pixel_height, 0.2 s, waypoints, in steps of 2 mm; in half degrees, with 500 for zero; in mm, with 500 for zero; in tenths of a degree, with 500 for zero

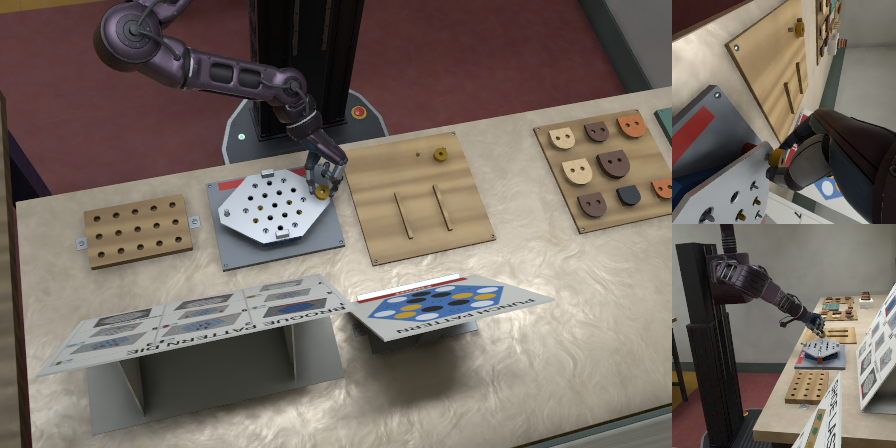R 70 1042 551, -10 72 -69, 99 10 -4, 12, tips 13 21 105, 12 54 106, 5 37 53, -9 36 47, -18 35 43. Base. Camera 1908, 8 90 42, 100 -9 0

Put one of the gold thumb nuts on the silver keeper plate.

R322189432500507500488t502518495i504480493m500500500r500500500l500500500 B500500500
